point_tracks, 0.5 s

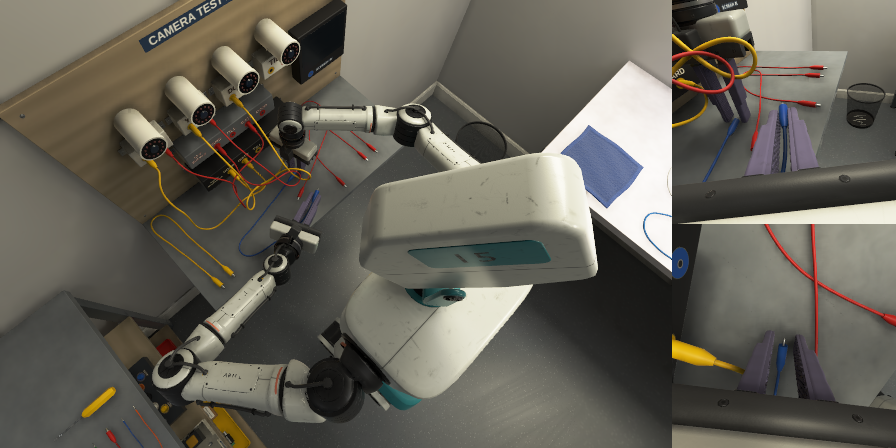R -123 -172 1145, -4 35 94, 84 52 -15, 26. L -63 -72 1052, 31 -71 64, 94 34 -8, 11. Base. Camera 1038, 4 -34 -94
0: (293.1, 147.4, 1.032)
1: (289.5, 164.5, 1.148)
2: (301.6, 171.7, 1.141)
10: (297.5, 227.8, 0.975)
11: (318.1, 199.7, 1.050)
12: (308.0, 196.1, 1.053)
base: (0.000, 0.000, 0.000)

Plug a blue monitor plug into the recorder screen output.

0: (293.2, 148.5, 1.037)
1: (293.0, 167.4, 1.151)
2: (298.3, 170.6, 1.148)
10: (297.5, 227.7, 0.975)
11: (316.3, 199.0, 1.051)
12: (309.8, 196.7, 1.052)
